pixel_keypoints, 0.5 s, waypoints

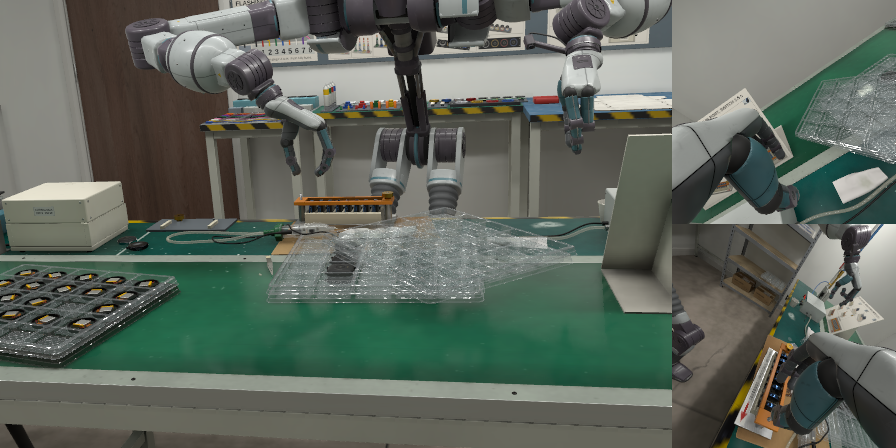R -64 -131 1594, 6 96 26, 96 1 -26, 36, tips 21 30 153, 34 86 155, 9 86 155. L 453 -159 1318, 5 96 26, 18 -27 95, 30, tips 22 -23 153, 22 -93 155, 9 -54 92. Base. Camera 441, -6 -96 -27

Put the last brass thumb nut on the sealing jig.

R389351535381426534406426535t500500500i500500500m500500500 L738279500733372502737379498t500500500i500500500m500500500 B500500500
